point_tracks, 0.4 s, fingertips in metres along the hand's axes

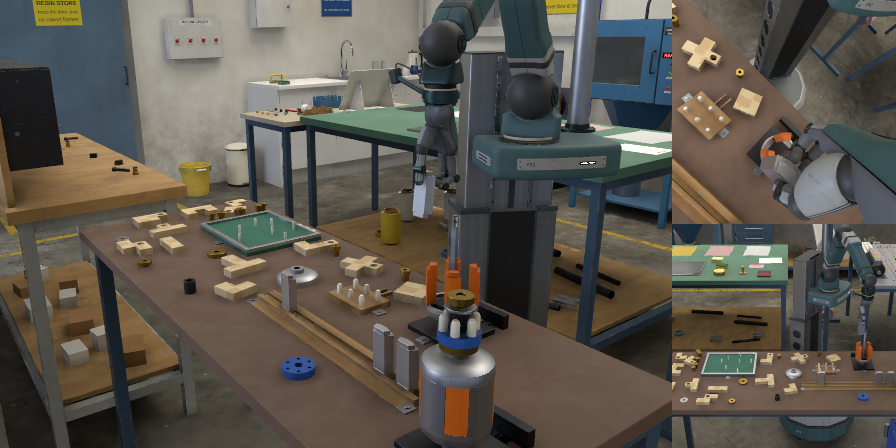R 148 -80 1134, -48 87 -11, 65 43 62, 12, tips 18 55 118, 24 81 98, 4 83 104. Base. Camera 569, -2 -96 -29
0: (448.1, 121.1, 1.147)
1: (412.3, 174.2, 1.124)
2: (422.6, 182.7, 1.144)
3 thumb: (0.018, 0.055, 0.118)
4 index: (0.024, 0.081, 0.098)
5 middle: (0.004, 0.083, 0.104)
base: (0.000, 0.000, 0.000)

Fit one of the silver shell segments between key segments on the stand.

0: (486.9, 101.7, 1.166)
1: (456.1, 155.8, 1.145)
2: (461.7, 161.1, 1.158)
3 thumb: (0.020, 0.066, 0.111)
4 index: (0.024, 0.079, 0.098)
5 middle: (0.004, 0.080, 0.104)
